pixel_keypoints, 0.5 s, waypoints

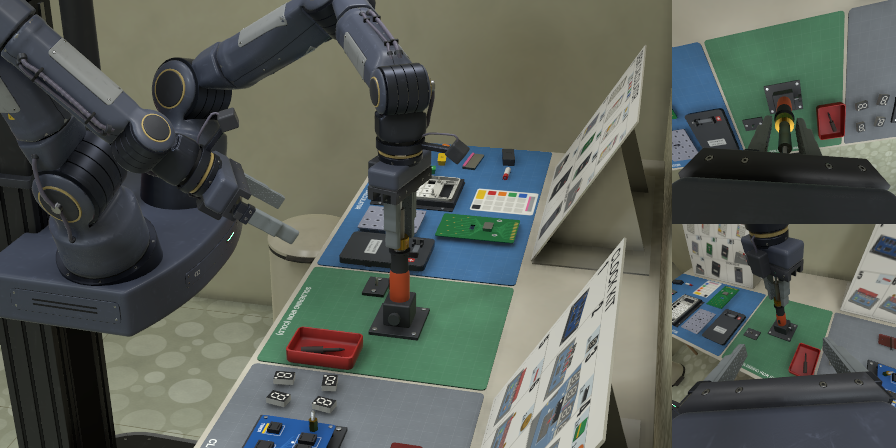R -77 -11 1582, 81 44 39, 20 42 -89, 110. L 94 15 1645, 2 90 43, -51 38 -77, 34. Base. Camera 1675, -2 -90 -43

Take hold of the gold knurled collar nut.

R373429500 L563401500567525498558502502 B500500500
